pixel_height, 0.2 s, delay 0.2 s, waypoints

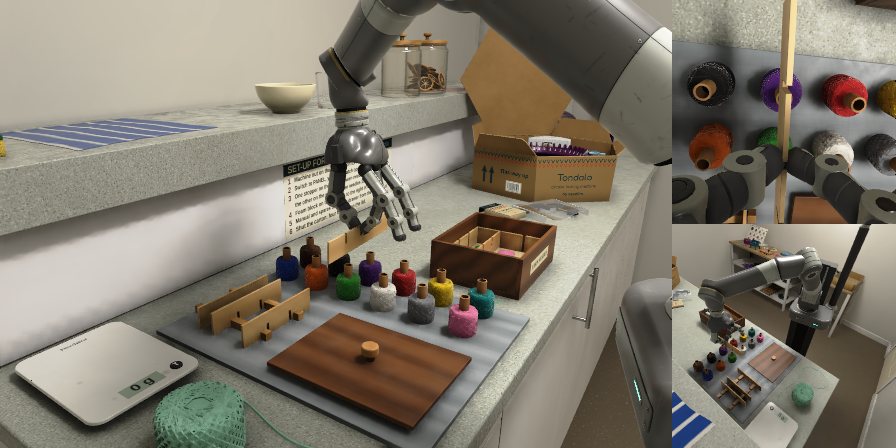R 43 300 916, 8 100 -6, 84 -10 -54, 0, tips 0 -12 175, 30 95 176, 0 10 178, -30 95 176. Base. Camera 442, 0 31 95, 100 1 0

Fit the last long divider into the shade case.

R405216142500506499500t500508497i500500500m500486494r500500501 B500500500
